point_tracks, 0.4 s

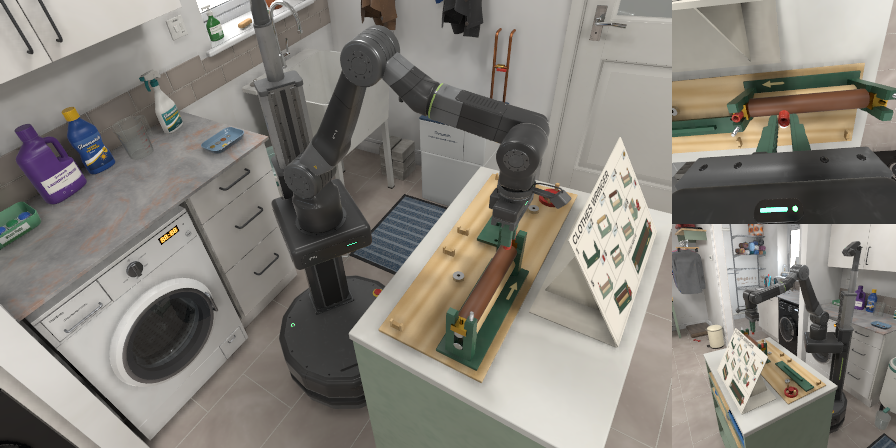R 377 29 965, 15 74 66, -59 60 -54, 16. Base. Camera 937, -15 -74 -66
0: (513.9, 193.4, 0.886)
1: (510.6, 231.2, 0.975)
2: (504.4, 241.4, 0.955)
base: (0.000, 0.000, 0.000)

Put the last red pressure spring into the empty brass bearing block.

0: (490.6, 220.1, 0.834)
1: (487.7, 260.2, 0.918)
2: (483.7, 266.4, 0.907)
